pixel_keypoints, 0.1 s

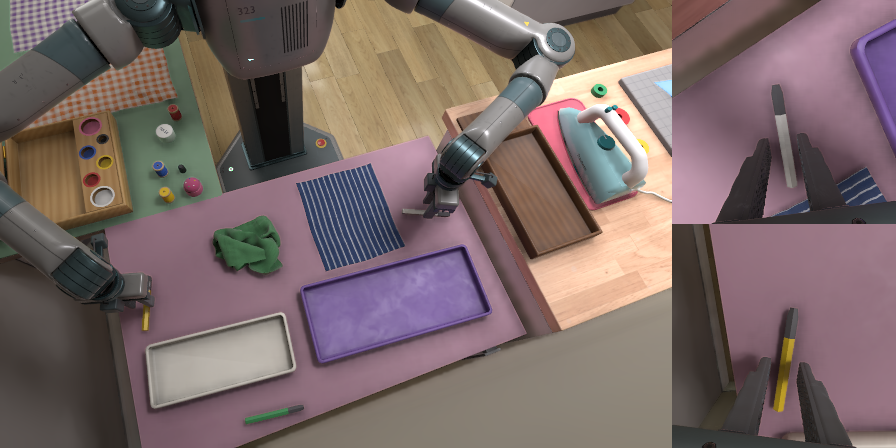R -451 180 954, -6 36 93, 99 -7 9, 30. L 243 -43 1083, -6 36 93, -6 93 -36, 30. Base. Camera 1019, 6 -36 -93

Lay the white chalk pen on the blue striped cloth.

R285599508 L604446507 B500500500
